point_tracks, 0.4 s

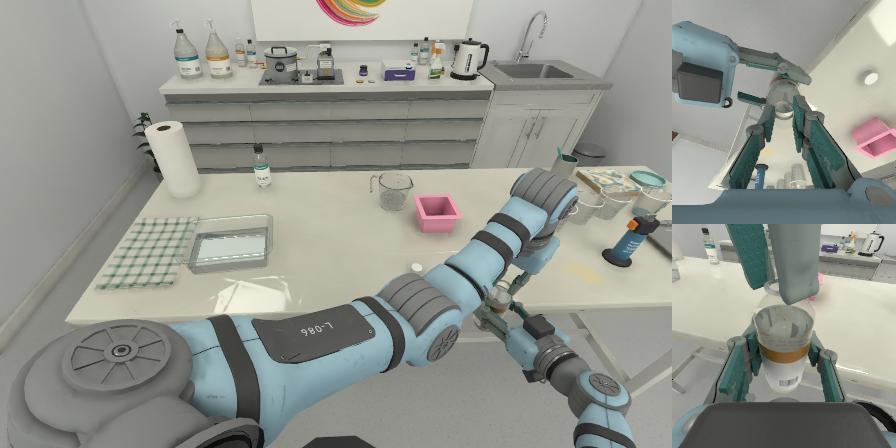R 323 163 662, -24 -40 89, 96 -22 16, 49. L 321 108 597, 19 63 75, -63 -51 59, 22. Camera 647, 0 -76 -65
0: (535.7, 343.2, 0.555)
1: (475.0, 305.5, 0.656)
2: (504.2, 297.0, 0.667)
10: (520.8, 243.1, 0.507)
11: (494.6, 273.4, 0.610)
12: (515.5, 287.2, 0.585)

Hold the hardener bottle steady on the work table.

0: (535.7, 343.3, 0.555)
1: (477.1, 304.9, 0.657)
2: (502.1, 297.6, 0.666)
10: (521.1, 243.1, 0.506)
11: (487.3, 268.5, 0.618)
12: (524.0, 292.7, 0.575)
